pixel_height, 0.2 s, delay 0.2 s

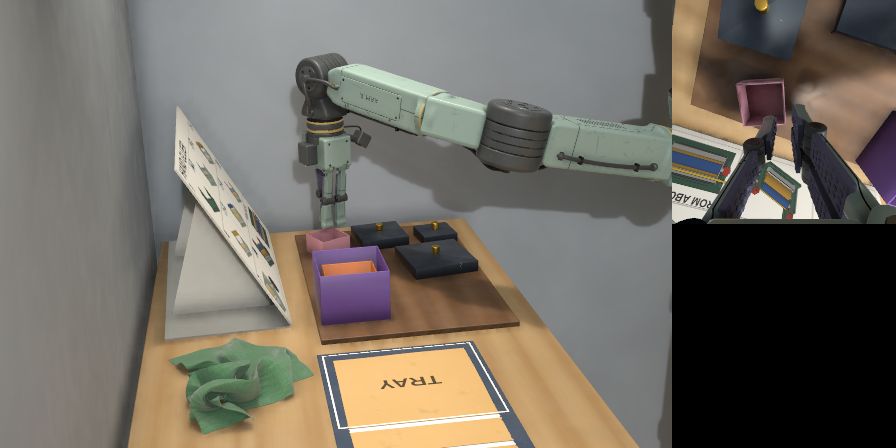R -32 528 1501, 0 100 -1, 50 -1 -87, 16. Base. Camera 620, -1 34 94, 100 4 0

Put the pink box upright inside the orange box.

R326213082500494501500 B500500500
